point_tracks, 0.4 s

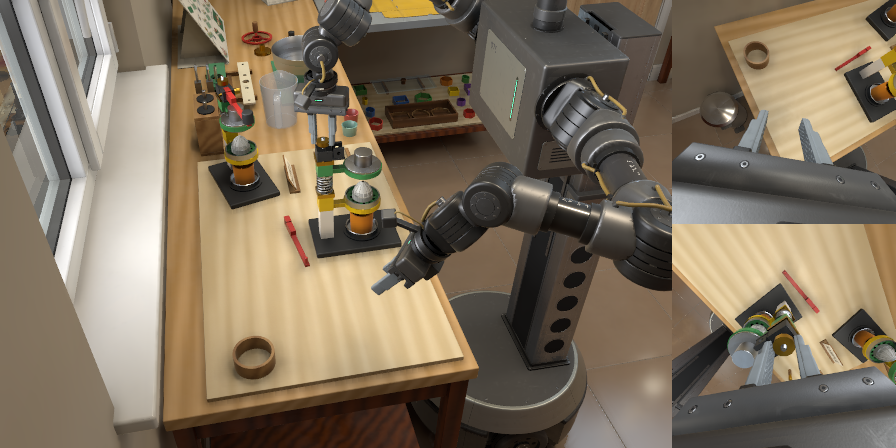R -28 -189 1405, 2 77 64, -98 -11 16, 29. L 88 97 1143, -50 48 71, 43 -58 69, 44. Base. Camera 1046, -2 -77 -63
0: (320.3, 88.0, 1.329)
1: (333.0, 138.3, 1.401)
2: (311.3, 136.3, 1.409)
10: (424.4, 246.3, 1.058)
11: (390.6, 265.9, 1.166)
12: (377.2, 288.5, 1.121)
base: (0.000, 0.000, 0.000)

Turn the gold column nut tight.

0: (320.2, 88.0, 1.329)
1: (325.5, 142.0, 1.390)
2: (318.7, 133.0, 1.420)
10: (424.4, 246.4, 1.058)
11: (390.6, 266.0, 1.166)
12: (377.2, 288.6, 1.121)
